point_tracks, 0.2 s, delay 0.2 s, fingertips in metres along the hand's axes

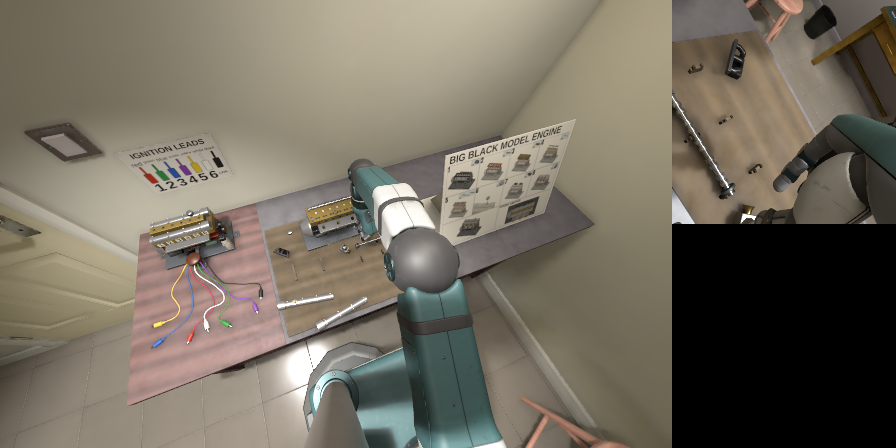R 80 27 795, -29 37 88, 49 85 -20, 11, tips 15 28 125, 15 65 126, 6 44 74. Base. Head 71 60. Camera 1709, 0 -50 -87
0: (373.3, 217.2, 0.689)
1: (355.9, 226.9, 0.798)
2: (360.5, 234.7, 0.792)
3 thumb: (0.015, 0.028, 0.125)
4 index: (0.015, 0.065, 0.126)
5 middle: (0.006, 0.044, 0.074)
base: (0.000, 0.000, 0.000)
head: (1.231, 1.046)

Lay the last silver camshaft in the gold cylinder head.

0: (368.2, 226.6, 0.726)
1: (357.6, 235.7, 0.839)
2: (360.7, 243.5, 0.829)
4 index: (0.015, 0.066, 0.126)
5 middle: (0.006, 0.044, 0.073)
head: (1.228, 1.046)
